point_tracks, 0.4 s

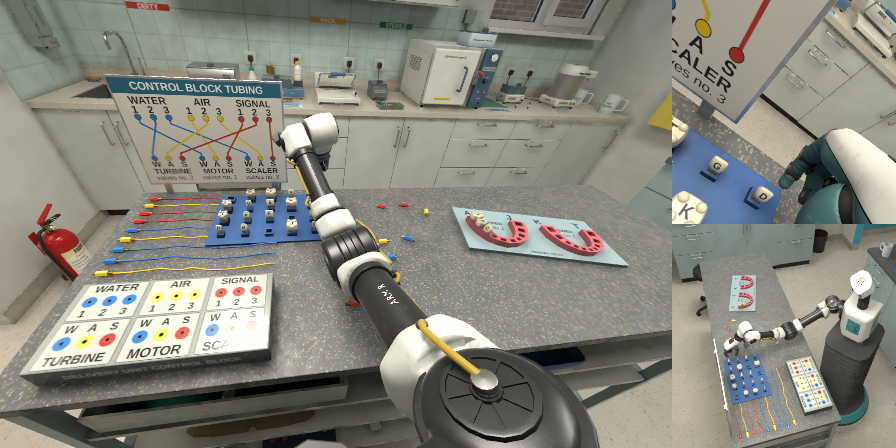R -77 -131 809, -6 78 63, -14 -63 76, 22, tips 15 21 125, 15 73 126, 6 44 74, -10 41 66, -21 39 60. Base. Head -46 35. Camera 1385, 7 -77 -63
0: (310.5, 143.7, 0.734)
1: (310.8, 184.3, 0.793)
2: (309.9, 177.6, 0.825)
3: (0.015, 0.021, 0.125)
4: (0.015, 0.073, 0.126)
5: (0.006, 0.044, 0.074)
6: (-0.010, 0.041, 0.066)
7: (-0.021, 0.039, 0.060)
base: (0.000, 0.000, 0.000)
head: (-0.799, 0.618)

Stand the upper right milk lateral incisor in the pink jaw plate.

0: (309.9, 144.4, 0.761)
1: (310.3, 183.6, 0.821)
2: (309.3, 177.1, 0.853)
3: (0.015, 0.022, 0.125)
4: (0.015, 0.072, 0.126)
7: (-0.021, 0.039, 0.059)
